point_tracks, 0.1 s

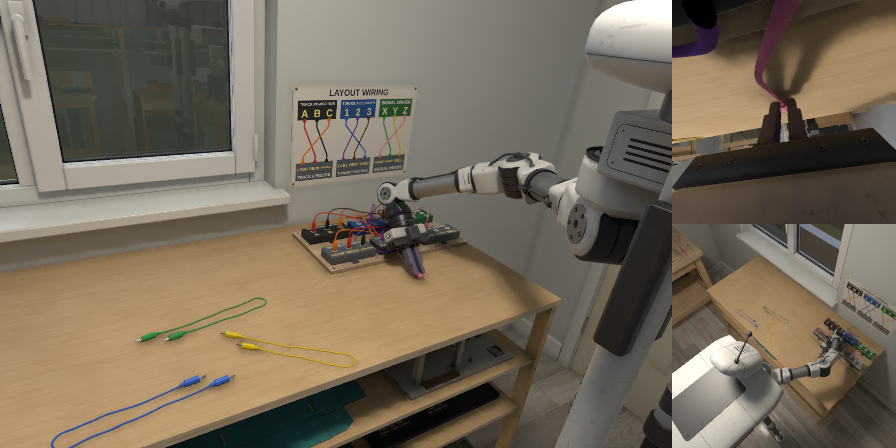R 218 124 1201, 28 93 -25, 87 -14 47, 11. Base. Camera 616, 7 -91 -41
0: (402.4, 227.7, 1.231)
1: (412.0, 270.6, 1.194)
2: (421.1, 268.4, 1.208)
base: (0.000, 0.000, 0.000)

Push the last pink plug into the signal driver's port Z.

0: (407.8, 215.6, 1.222)
1: (415.4, 259.1, 1.195)
2: (421.6, 258.0, 1.204)
